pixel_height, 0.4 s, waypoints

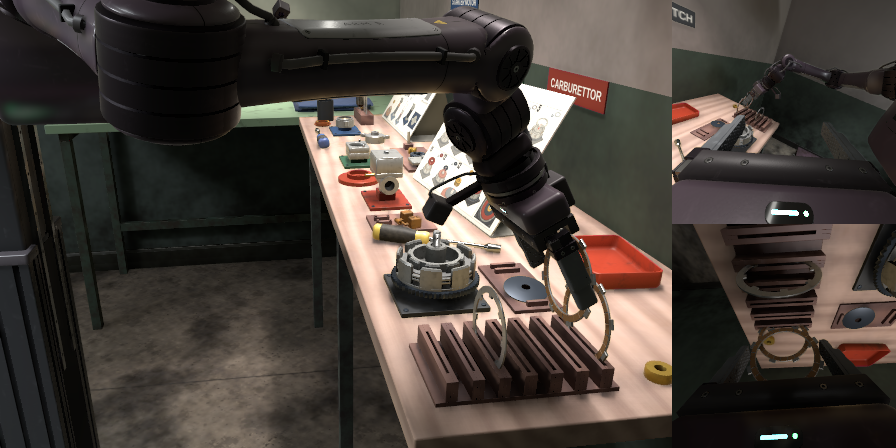R 248 300 616, 47 88 6, -16 2 99, 99. L -70 116 991, 39 7 -92, -88 -25 -39, 110. Base. Camera 388, 0 36 93, 100 1 0

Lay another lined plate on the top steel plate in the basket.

R543230133476447487490 L292071271500500500500 B500501500
